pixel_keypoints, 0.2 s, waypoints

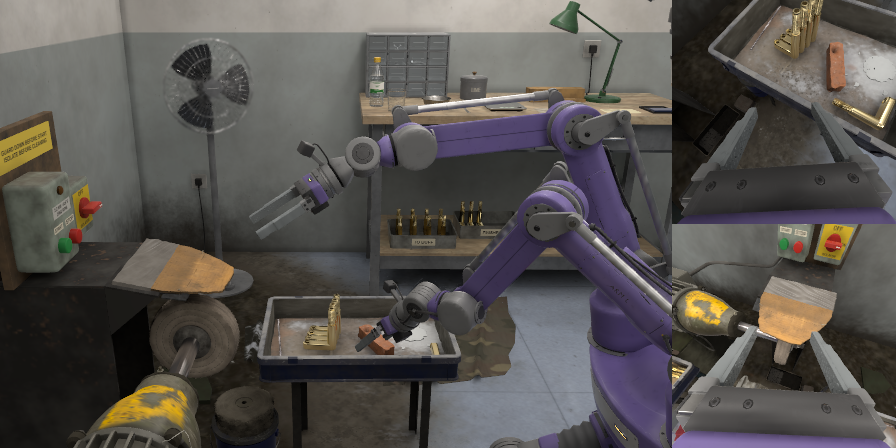R -147 1 1215, -84 55 -4, -26 -33 91, 80. L 94 291 1567, -41 50 76, 80 -21 57, 80. Camera 971, 0 -94 -34

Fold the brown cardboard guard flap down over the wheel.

done
